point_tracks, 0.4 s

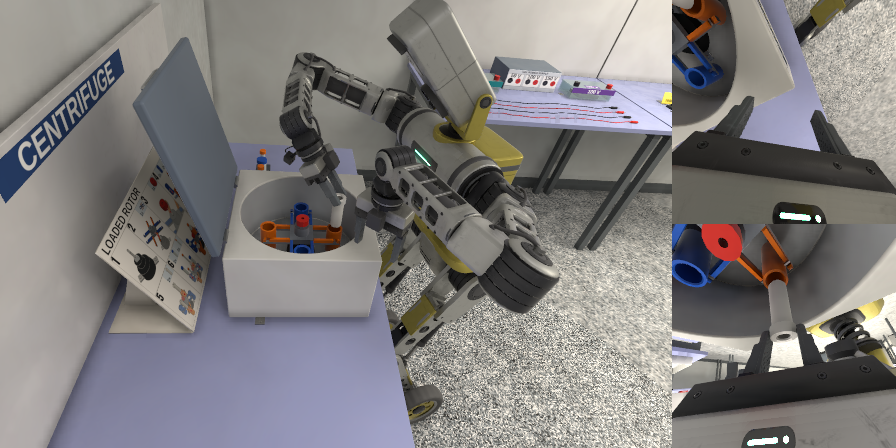R 6 -69 1001, 47 78 41, 32 -59 75, 35. L 88 48 866, -10 76 64, 81 43 -39, 80. Base. Camera 1585, 10 -76 -64
0: (313.7, 154.6, 0.951)
1: (333.8, 201.3, 0.980)
2: (340.6, 189.7, 1.021)
10: (385.6, 201.2, 0.789)
11: (395.6, 256.0, 0.847)
12: (356.3, 235.0, 0.885)
base: (0.000, 0.000, 0.000)

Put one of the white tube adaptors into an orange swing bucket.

0: (312.2, 159.2, 0.962)
1: (332.8, 204.6, 0.991)
2: (339.0, 194.1, 1.029)
10: (385.7, 201.1, 0.789)
11: (395.7, 255.9, 0.847)
12: (356.4, 234.9, 0.886)
